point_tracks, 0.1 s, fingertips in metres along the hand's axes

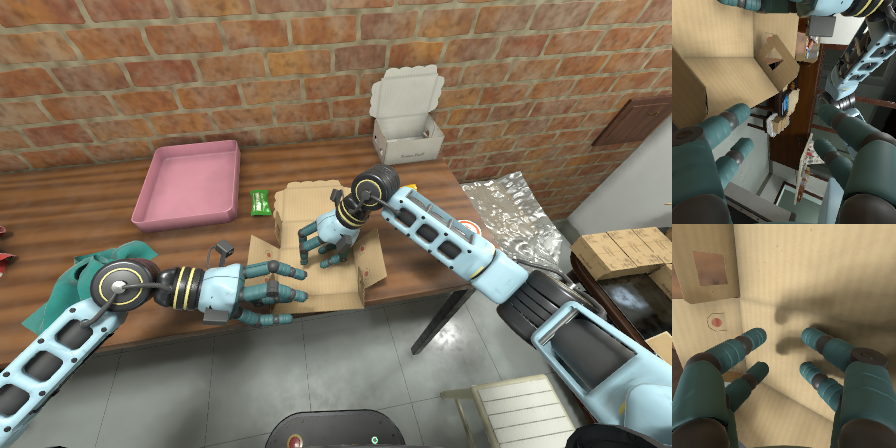R -47 67 612, -52 59 62, 84 23 49, 30, tips 19 -23 131, 19 23 131, -19 23 131, -19 -23 131. L -72 118 453, 92 18 36, 38 -65 -66, 59, tips 19 38 131, 19 -38 131, -19 -38 131, -19 38 131. Base. Head -2 52. Camera 548, 0 -62 -78
0: (343.0, 221.0, 0.537)
1: (303.0, 251.5, 0.599)
2: (323.3, 255.6, 0.624)
3 thumb: (0.019, -0.023, 0.131)
4 index: (0.019, 0.023, 0.131)
5 middle: (-0.019, 0.023, 0.131)
6 ring: (-0.019, -0.023, 0.131)
10: (210.1, 289.3, 0.410)
11: (297.4, 283.9, 0.427)
12: (283.7, 307.4, 0.479)
13 thumb: (0.019, 0.038, 0.131)
14 index: (0.019, -0.038, 0.131)
15 middle: (-0.019, -0.038, 0.131)
16 ring: (-0.019, 0.038, 0.131)
base: (0.000, 0.000, 0.000)
head: (-0.034, 0.901)

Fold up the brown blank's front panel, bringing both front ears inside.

0: (342.8, 223.5, 0.543)
1: (301.0, 253.0, 0.602)
2: (324.8, 257.9, 0.631)
4 index: (0.019, 0.032, 0.133)
5 middle: (-0.019, 0.034, 0.133)
10: (215.8, 263.8, 0.427)
11: (299.5, 255.6, 0.447)
12: (286.6, 285.4, 0.494)
